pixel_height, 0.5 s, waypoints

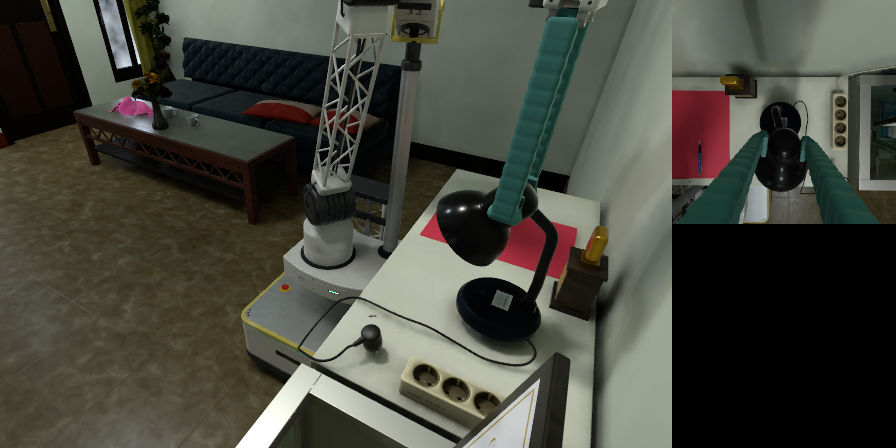R 289 302 547, 0 100 2, -60 2 -80, 64. Camera 581, 1 55 84, 100 -2 0

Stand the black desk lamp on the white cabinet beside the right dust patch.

R530219257500497497481
